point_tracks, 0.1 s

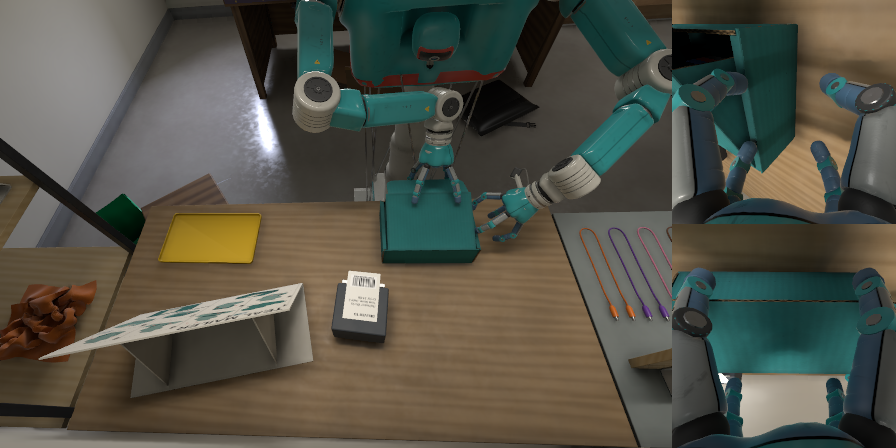R 250 -87 858, 4 86 51, 67 36 -65, 126, tips 0 -73 123, 73 0 123, 0 73 123, -73 0 123. L 380 -5 839, -50 43 75, 65 -39 65, 80, tips 0 46 123, 47 0 123, 0 -47 123, -47 0 123. Base. Camera 810, -7 -52 -85
0: (436.5, 143.9, 0.797)
1: (408.3, 181.6, 0.906)
2: (456.8, 197.9, 0.810)
3: (0.000, -0.073, 0.123)
4: (0.073, 0.000, 0.123)
5: (0.000, 0.073, 0.123)
6: (-0.073, 0.000, 0.123)
10: (529.4, 198.3, 0.748)
11: (491.4, 213.8, 0.871)
12: (477.5, 229.1, 0.806)
13: (0.000, 0.046, 0.123)
14: (0.047, 0.000, 0.123)
15: (0.000, -0.047, 0.123)
16: (-0.047, 0.000, 0.123)
base: (0.000, 0.000, 0.000)

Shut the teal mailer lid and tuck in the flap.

0: (437.8, 145.6, 0.784)
1: (409.1, 184.0, 0.892)
2: (458.5, 200.5, 0.796)
10: (527.3, 199.5, 0.755)
11: (490.7, 215.0, 0.878)
12: (476.6, 230.3, 0.815)
13: (0.000, 0.047, 0.123)
14: (0.038, 0.000, 0.123)
15: (0.000, -0.045, 0.123)
